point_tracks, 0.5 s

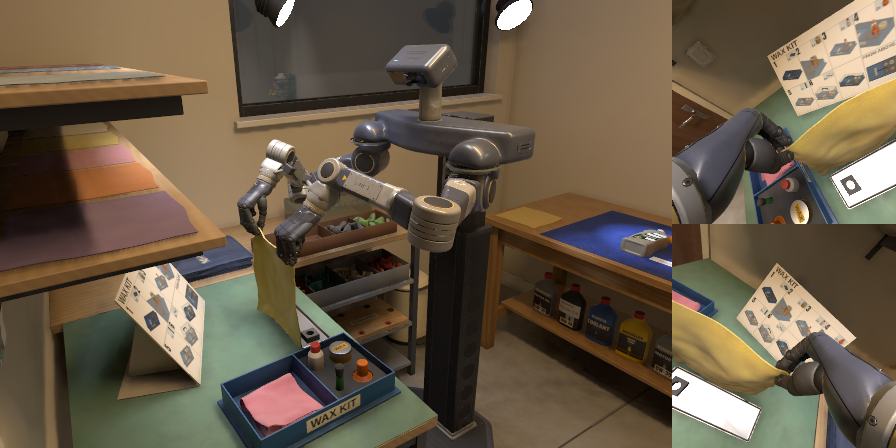R -229 18 1366, 10 97 24, -84 21 -50, 0, tips 14 40 125, 24 50 125, 7 52 127, -10 43 56, -22 42 51. L -111 88 1170, -2 91 42, 88 -19 44, 0, tips 16 -40 124, 25 -50 126, 6 -48 125, -10 -43 56, -22 -42 51. Base. Camera 1576, -3 -94 -35
0: (249.9, 188.5, 1.337)
1: (259.0, 228.6, 1.371)
2: (252.6, 230.0, 1.361)
3: (0.014, 0.040, 0.125)
4: (0.024, 0.050, 0.125)
5: (0.007, 0.052, 0.127)
6: (-0.010, 0.043, 0.056)
7: (-0.022, 0.042, 0.051)
10: (288.9, 214.1, 1.120)
11: (293.8, 257.5, 1.174)
12: (286.4, 259.3, 1.166)
13: (0.016, -0.040, 0.124)
14: (0.025, -0.050, 0.126)
15: (0.006, -0.048, 0.125)
16: (-0.010, -0.043, 0.056)
17: (-0.022, -0.042, 0.051)
base: (0.000, 0.000, 0.000)

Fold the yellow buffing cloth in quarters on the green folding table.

0: (251.9, 187.9, 1.341)
1: (261.1, 227.8, 1.374)
2: (254.7, 229.3, 1.364)
3: (0.016, 0.058, 0.119)
4: (0.021, 0.041, 0.122)
5: (0.006, 0.042, 0.122)
6: (-0.011, 0.042, 0.056)
7: (-0.021, 0.041, 0.052)
10: (290.6, 214.0, 1.121)
11: (295.4, 257.4, 1.176)
12: (288.0, 259.2, 1.167)
13: (0.017, -0.056, 0.118)
14: (0.021, -0.040, 0.121)
15: (0.006, -0.042, 0.121)
17: (-0.021, -0.042, 0.051)
